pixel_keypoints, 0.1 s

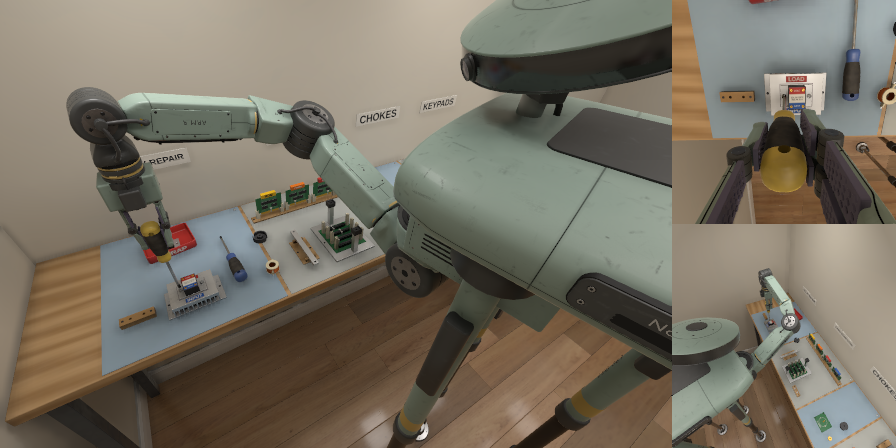R -363 26 620, -3 76 64, 87 -30 39, 31. Base. Camera 637, 3 -77 -64

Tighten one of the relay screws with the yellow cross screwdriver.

R297443499315522505324514494 B500500500
